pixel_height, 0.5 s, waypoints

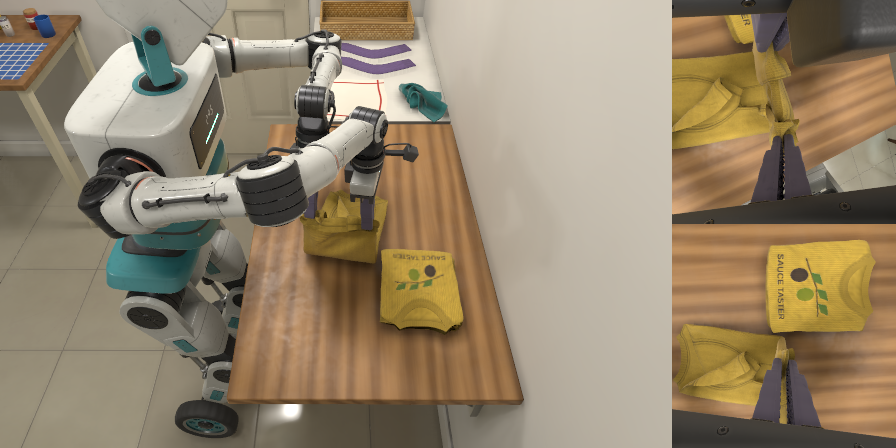R 69 795 741, 5 100 -1, -23 0 -97, 8. L -60 796 774, -5 97 -23, -22 -23 -95, 3. Base. Camera 956, 0 74 68, 100 0 0

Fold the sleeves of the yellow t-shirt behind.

R370208153501500498501 L315199153494500502498 B500500500
